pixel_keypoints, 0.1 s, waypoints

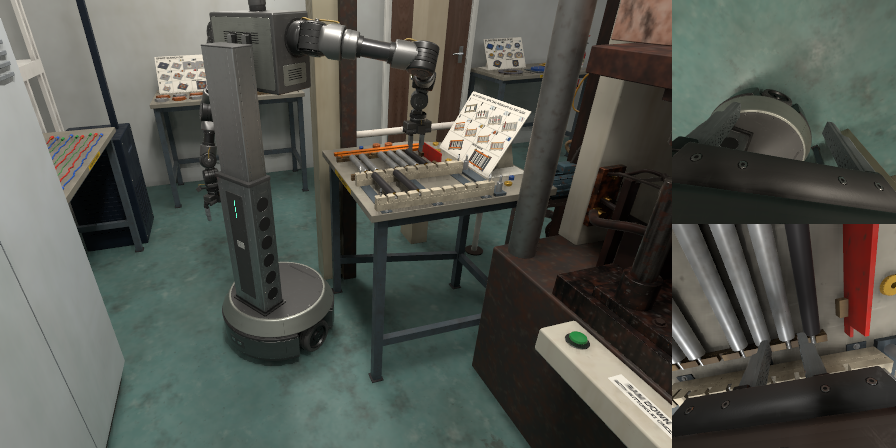R 342 -323 1817, 2 88 48, 96 -14 22, 36. L -610 -53 2181, 2 88 48, 49 -42 76, 110. Base. Camera 1549, -2 -88 -48

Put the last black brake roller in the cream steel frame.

R582340543574382541586379541 L378452500390476500373491500 B500500500
